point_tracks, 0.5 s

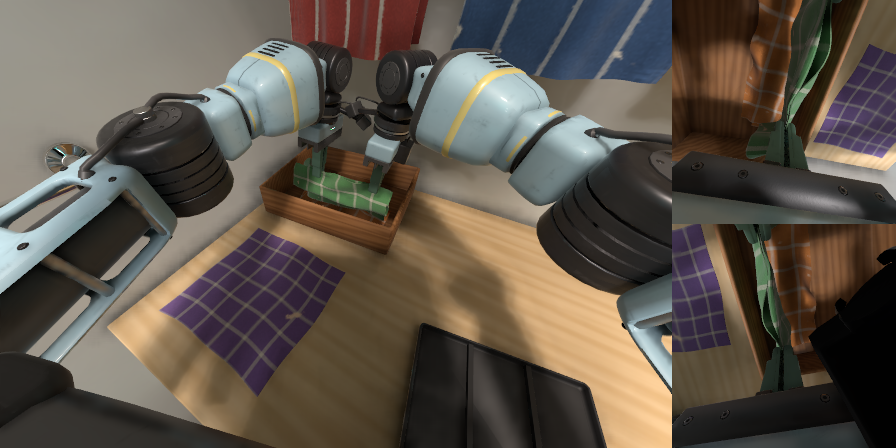R 84 -82 514, -11 67 73, 44 -63 65, 3. L -42 -126 564, -12 73 67, -44 57 -69, 3. Base. Head 12 45. Camera 442, 0 -71 -71
0: (389.4, 131.8, 0.427)
1: (372.1, 187.6, 0.507)
2: (375.6, 182.1, 0.522)
10: (321.6, 117.5, 0.483)
11: (315.0, 171.6, 0.556)
12: (319.7, 167.6, 0.572)
base: (0.000, 0.000, 0.000)
head: (0.211, 0.784)

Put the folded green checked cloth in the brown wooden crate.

0: (388.8, 137.2, 0.437)
1: (372.0, 191.0, 0.517)
2: (375.2, 185.8, 0.531)
10: (322.2, 122.7, 0.491)
11: (315.9, 174.8, 0.566)
12: (319.9, 171.2, 0.580)
head: (0.209, 0.786)
